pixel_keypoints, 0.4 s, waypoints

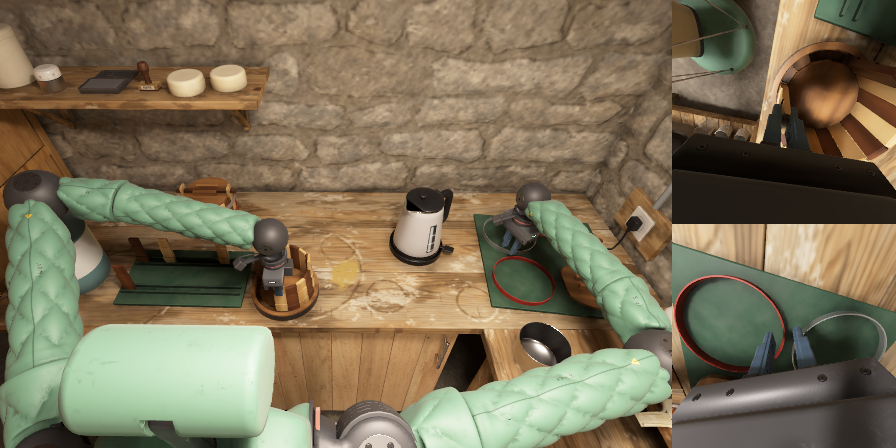R 557 75 1197, 0 71 70, -36 -65 67, 26. L -155 179 1020, 0 71 70, -1 -70 71, 8. Base. Camera 1873, 0 -71 -70

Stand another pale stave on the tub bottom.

R684493500 L439557506443593503443603509 B500500500
